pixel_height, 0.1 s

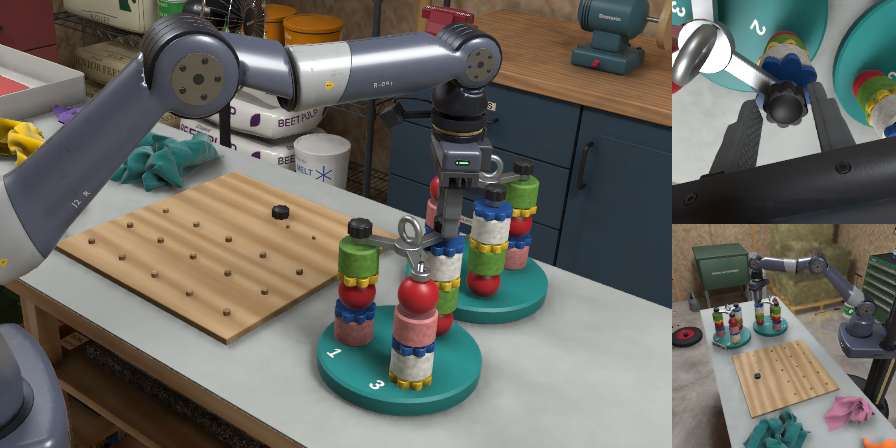R 167 511 1023, 0 100 0, -3 0 100, 39. Base. Camera 719, 2 45 89, 100 -4 0

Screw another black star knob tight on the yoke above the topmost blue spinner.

R446219208500488500461 B500500500
